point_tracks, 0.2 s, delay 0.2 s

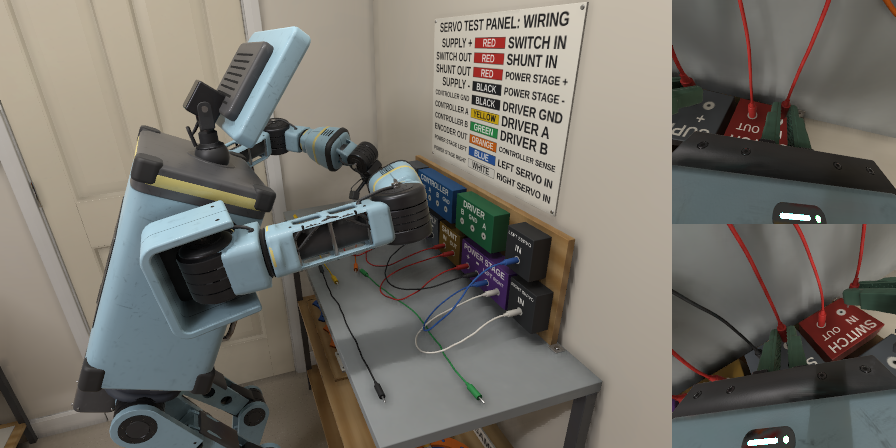R 214 9 1199, 38 53 75, -26 -72 64, 11. L 180 -38 1306, 49 75 45, -27 -36 89, 11. Base. Camera 594, -7 -91 -41
0: (398.3, 202.3, 1.109)
1: (411.7, 230.2, 1.189)
2: (407.7, 222.5, 1.209)
10: (375.5, 180.5, 1.252)
11: (391.0, 209.3, 1.319)
12: (394.9, 212.6, 1.292)
base: (0.000, 0.000, 0.000)

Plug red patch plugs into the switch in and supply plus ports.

0: (400.4, 204.7, 1.113)
1: (412.9, 230.9, 1.197)
2: (410.2, 225.9, 1.210)
10: (377.4, 182.2, 1.256)
11: (393.6, 211.3, 1.319)
12: (396.1, 213.5, 1.301)
